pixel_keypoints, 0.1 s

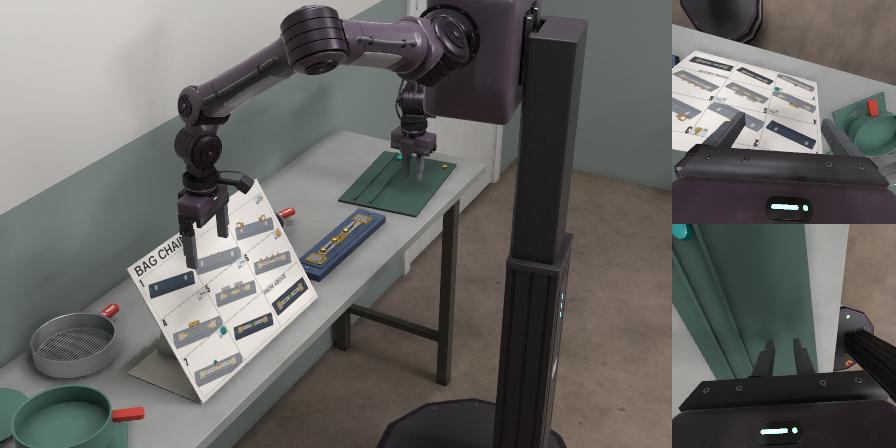R 202 -131 2622, 2 87 50, 86 24 -45, 26. L -242 42 1880, 2 87 50, -38 47 -80, 110. Base. Camera 1259, -2 -87 -50

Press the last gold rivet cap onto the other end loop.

R586352514577411514593416514 L366448500355557500388507500 B500500500
